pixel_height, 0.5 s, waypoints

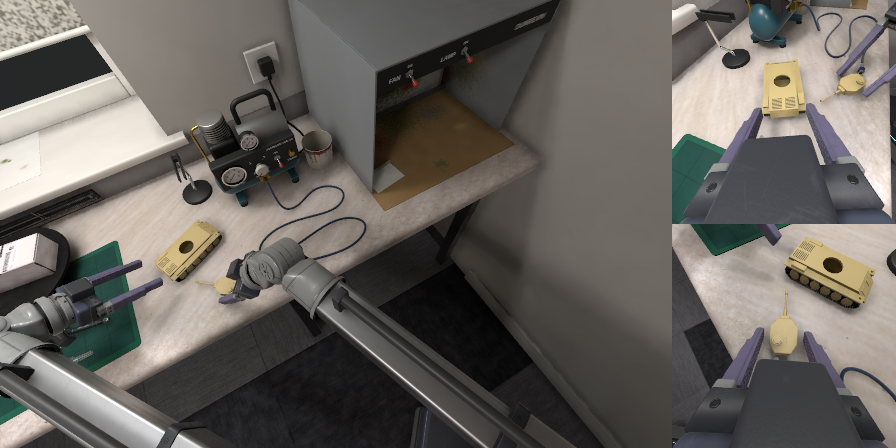R -286 626 233, -67 73 11, 16 0 99, 58. L -459 585 248, 48 56 67, 81 0 -58, 64. Camera 646, -7 85 52, 100 8 0

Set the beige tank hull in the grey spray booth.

R229284019500500500492 L145273061
